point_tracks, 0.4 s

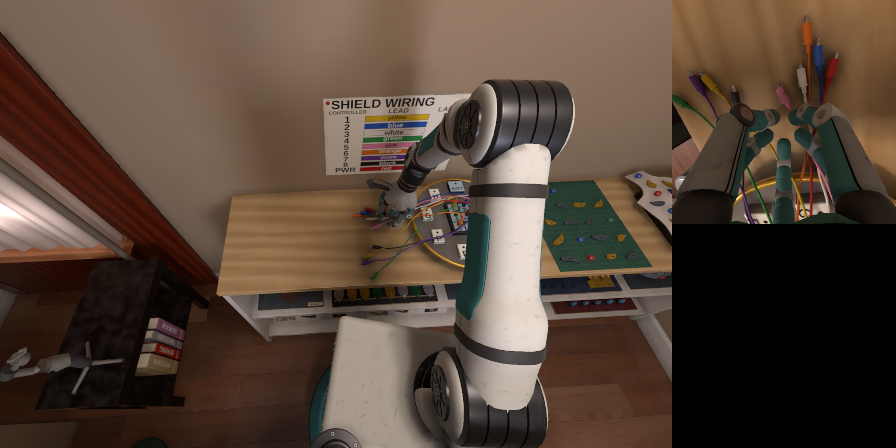R 173 -21 959, -19 59 78, 90 -22 38, 27, tips 0 -21 147, 21 -6 146, 12 17 147, -13 17 147, -20 -6 147. Base. Camera 864, 0 -53 -85
0: (401.9, 191.6, 0.865)
1: (382.3, 217.9, 0.950)
2: (394.1, 214.9, 0.968)
3: (0.000, -0.021, 0.147)
4: (0.021, -0.006, 0.146)
5: (0.012, 0.017, 0.147)
6: (-0.013, 0.017, 0.147)
7: (-0.020, -0.006, 0.147)
base: (0.000, 0.000, 0.000)

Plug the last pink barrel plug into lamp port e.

0: (400.5, 192.3, 0.869)
1: (381.1, 218.5, 0.954)
2: (392.9, 215.5, 0.972)
5: (0.012, 0.018, 0.147)
6: (-0.012, 0.018, 0.146)
7: (-0.021, -0.007, 0.146)
